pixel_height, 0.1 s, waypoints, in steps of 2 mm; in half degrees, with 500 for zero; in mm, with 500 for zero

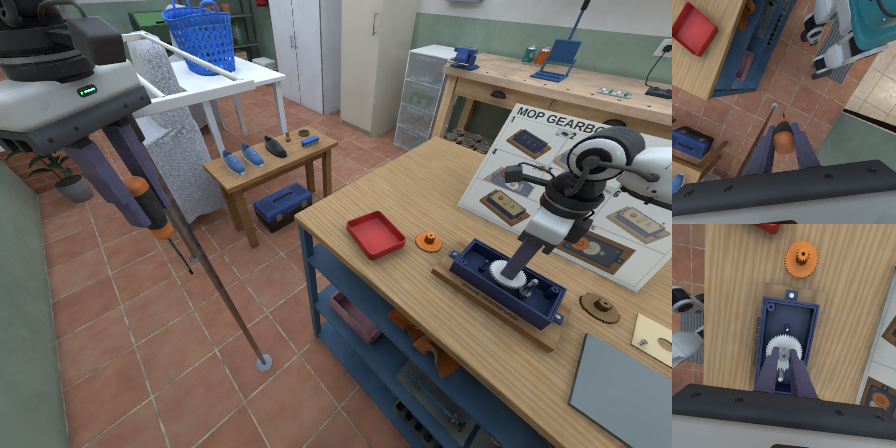R 361 433 311, 0 100 0, 73 0 69, 19. L -258 232 266, 0 100 0, -21 0 -98, 29. Camera 1370, 0 70 71, 100 0 0

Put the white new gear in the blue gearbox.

R509270464501500500482 L148207569500499500471
